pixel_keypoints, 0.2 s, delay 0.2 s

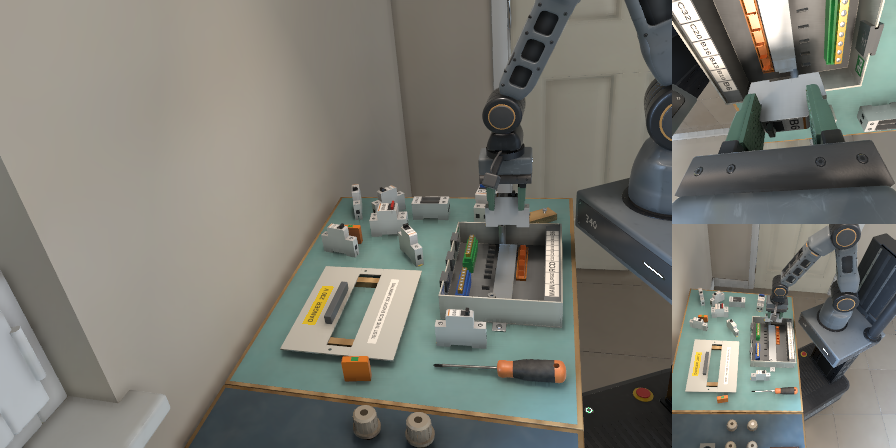R 336 -45 1155, 17 86 49, -94 -1 34, 44. Base. Camera 703, -16 -86 -49

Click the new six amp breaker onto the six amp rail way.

R668407518683488519656488516 B500500500
